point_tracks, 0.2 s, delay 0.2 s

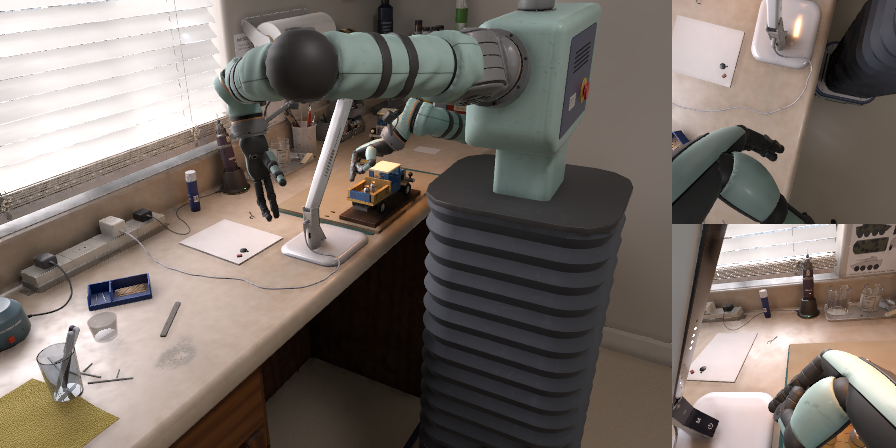R 41 -108 1342, -42 88 -24, -65 -10 75, 0, tips 18 37 67, 14 40 105, 5 36 63. L -101 -44 986, 41 81 -41, 24 -53 -81, 81, tips 13 10 103, 18 -89 104, 3 -90 105. Base. Camera 612, -4 -90 -43
0: (373.2, 134.0, 1.371)
1: (355.6, 177.2, 1.335)
2: (349.8, 176.8, 1.350)
3: (0.018, 0.037, 0.067)
4: (0.014, 0.040, 0.105)
5: (0.005, 0.036, 0.063)
10: (251.5, 144.5, 1.035)
11: (280.9, 179.8, 0.945)
12: (271.8, 213.2, 1.027)
13: (0.013, 0.010, 0.103)
14: (0.018, -0.089, 0.104)
15: (0.003, -0.090, 0.105)
base: (0.000, 0.000, 0.000)

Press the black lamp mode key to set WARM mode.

0: (386.7, 114.9, 1.427)
1: (382.7, 158.4, 1.387)
2: (375.8, 159.2, 1.399)
3: (0.018, 0.037, 0.068)
10: (251.7, 144.4, 1.035)
11: (281.0, 179.8, 0.945)
12: (271.9, 213.2, 1.027)
